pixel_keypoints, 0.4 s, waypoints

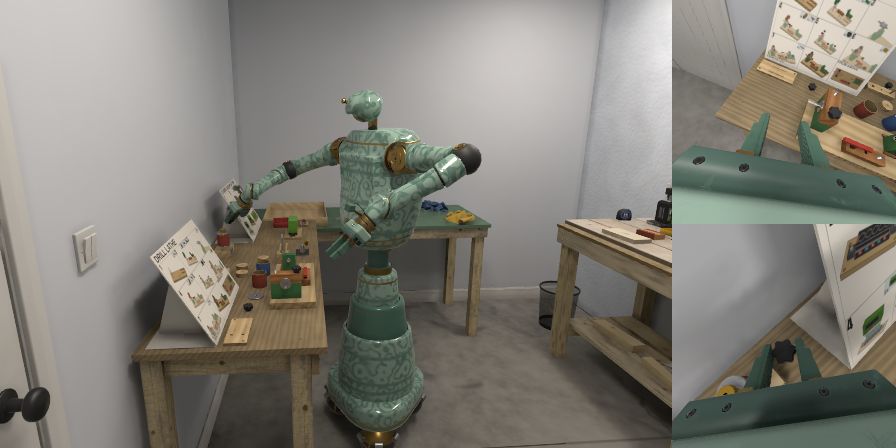R -499 -20 2052, -61 60 51, 50 -21 84, 30. L -11 92 1336, -74 68 -4, -27 -24 93, 40. Base. Camera 619, -1 -97 -24

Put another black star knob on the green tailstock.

R427467458409496447411493444 L524504500 B500500500
